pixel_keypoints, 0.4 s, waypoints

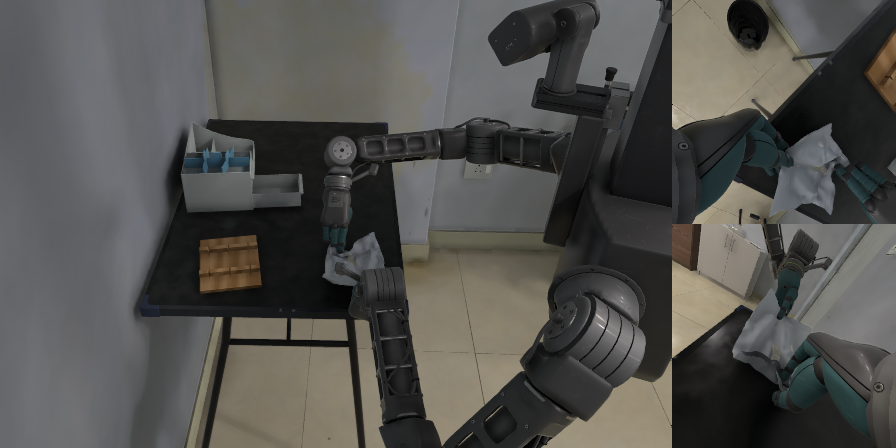R 13 55 1463, 2 86 50, -15 50 -85, 9, tips 15 29 124, 15 64 125, 6 43 75, -10 40 67. L 57 128 1325, 7 -39 92, 24 -89 -39, 0, tips 18 -46 125, 22 -57 128, 5 -39 121, -13 -47 122. Base. Camera 1737, 2 -79 -61

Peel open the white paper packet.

R507473494509528502507542499t500500500i500501500m500500499r500500499 L524631501527581500524593500t504455470i496535482m501505497r500500500 B500500500
